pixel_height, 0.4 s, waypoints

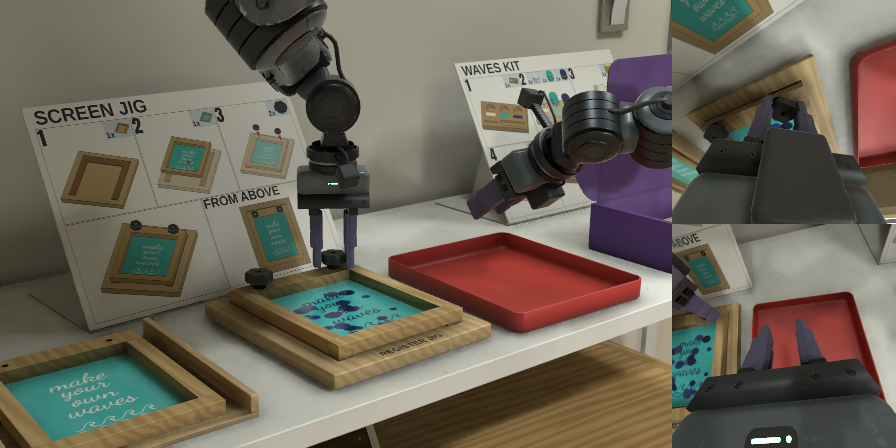R 206 327 1241, -47 62 63, 80 0 60, 34. L -7 394 1220, 0 100 0, 100 0 3, 33. Base. Camera 450, 0 27 96, 100 1 0

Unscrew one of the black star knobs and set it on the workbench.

R488203124 L332255057501397500468 B500500500
